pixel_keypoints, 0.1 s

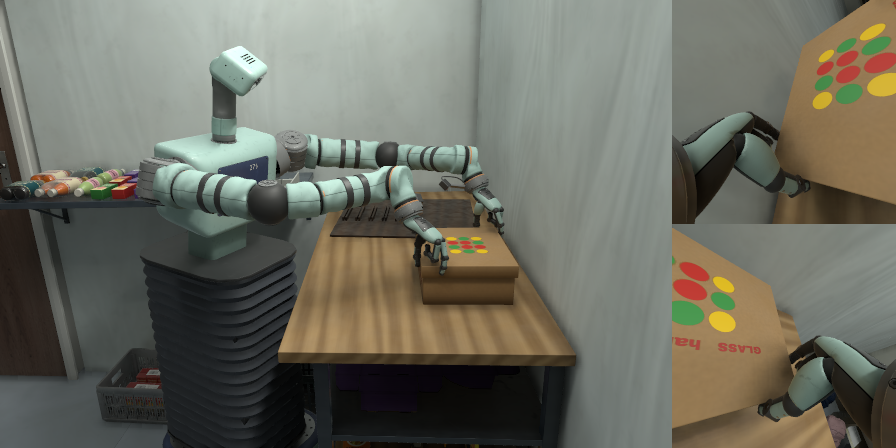R 209 94 1173, 3 95 30, 64 21 -74, 37, tips 12 5 104, 12 72 105, 5 38 52. L 396 22 1373, 4 96 29, -64 -20 74, 38, tips 12 -5 104, 12 -72 105, 5 -38 52. Base. Camera 546, -4 -95 -31

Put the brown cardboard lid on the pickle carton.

R594486502585560498600568507t503507500i502492500m500500500 L652446500643511496657516504t502492500i501507500m500500500 B500500500
